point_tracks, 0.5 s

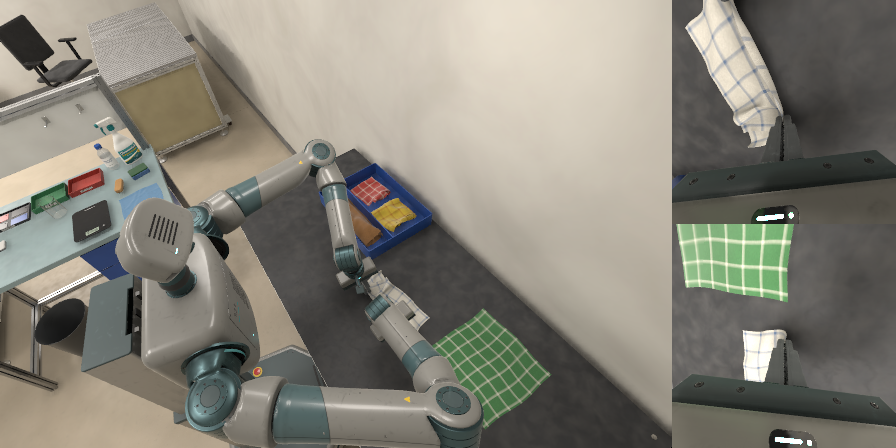R 222 350 1131, 39 45 80, -77 64 1, 2. L 111 239 1257, 30 53 79, -88 48 1, 2. Base. Camera 1150, -13 -63 -77
0: (393.5, 321.9, 1.035)
1: (405.5, 327.9, 1.131)
2: (400.2, 332.3, 1.131)
10: (357.5, 275.2, 1.161)
11: (362.9, 290.2, 1.257)
12: (368.3, 287.2, 1.256)
base: (0.000, 0.000, 0.000)

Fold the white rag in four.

0: (404.1, 309.4, 1.011)
1: (410.6, 320.4, 1.107)
2: (405.6, 324.2, 1.105)
10: (362.8, 265.1, 1.134)
11: (367.6, 281.5, 1.229)
12: (372.4, 278.5, 1.230)
